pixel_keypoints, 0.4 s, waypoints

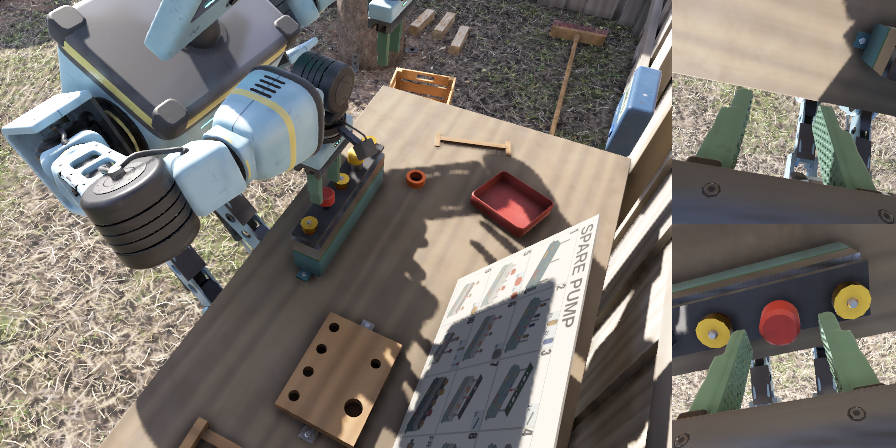R -19 -66 860, 0 64 77, -48 68 -56, 50. L 107 -347 1007, 1 64 77, -48 68 -56, 46. Base. Camera 784, -1 -64 -77

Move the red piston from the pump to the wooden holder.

R487376528498435525479473526 L546164530535260528549236527
